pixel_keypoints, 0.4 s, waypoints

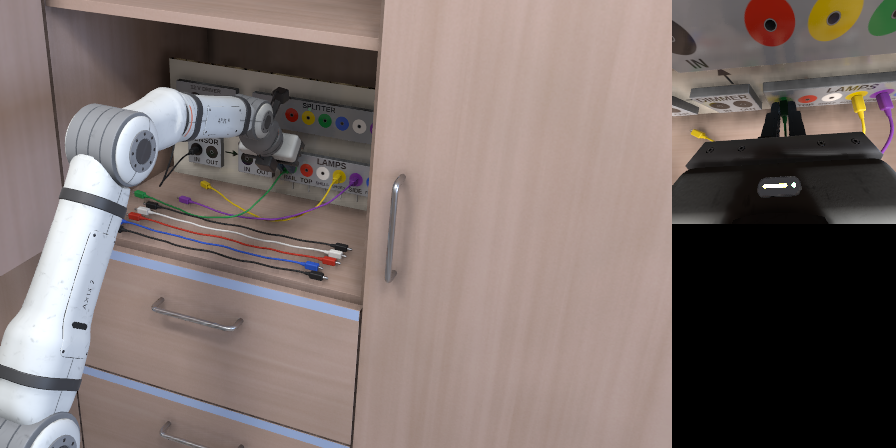R -99 -117 1571, 24 31 92, 93 20 -31, 11. Base. Camera 655, 5 -90 -43

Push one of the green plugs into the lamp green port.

R430375499439408501460414498 B500500500
